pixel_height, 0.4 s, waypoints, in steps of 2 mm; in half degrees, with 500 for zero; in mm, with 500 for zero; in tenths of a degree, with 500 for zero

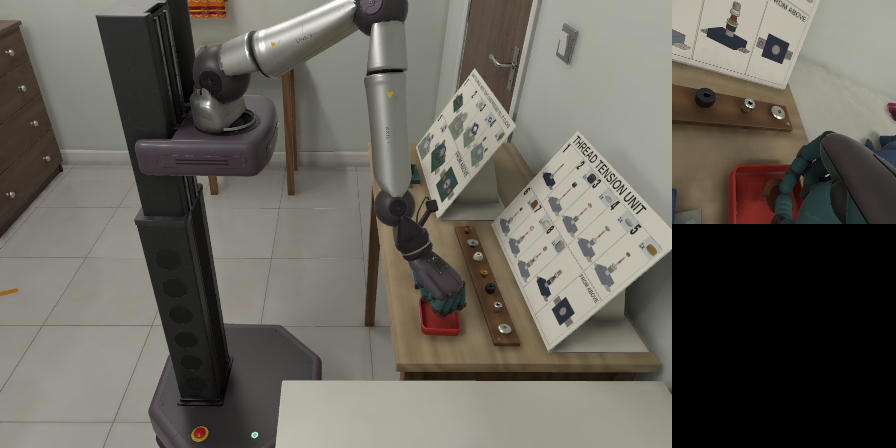R 213 713 737, 0 100 -1, 79 -1 -61, 0, tips 17 37 106, 19 53 108, 7 45 65, -10 43 58, -21 41 52. Base. Camera 1563, 1 57 82, 100 -1 0

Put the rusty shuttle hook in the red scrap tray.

R439316416500500500500t501503499i501497499m500500500r500500500l500500500 B500500500
